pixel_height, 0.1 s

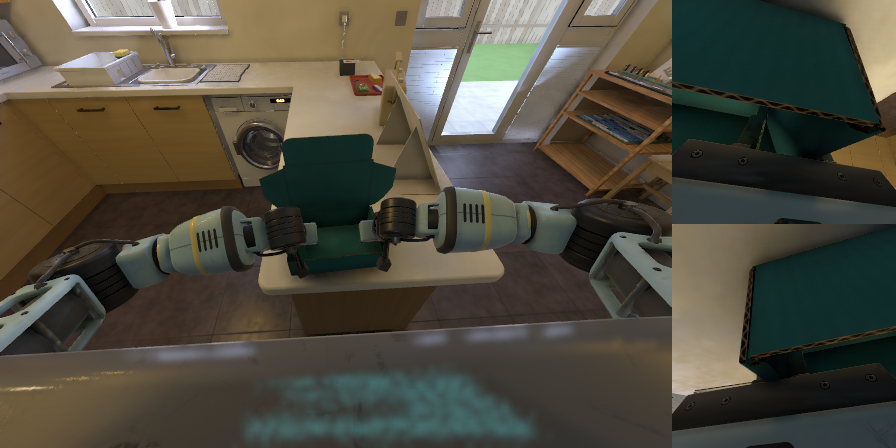R 107 506 392, -6 88 47, -99 -1 -12, 9. L -106 499 378, -5 85 53, -99 0 -10, 43. Base. Head -3 49. Camera 525, 0 75 66, 100 0 0

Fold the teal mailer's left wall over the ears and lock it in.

R372238010505501501491 L296238026500500500499 B500500500
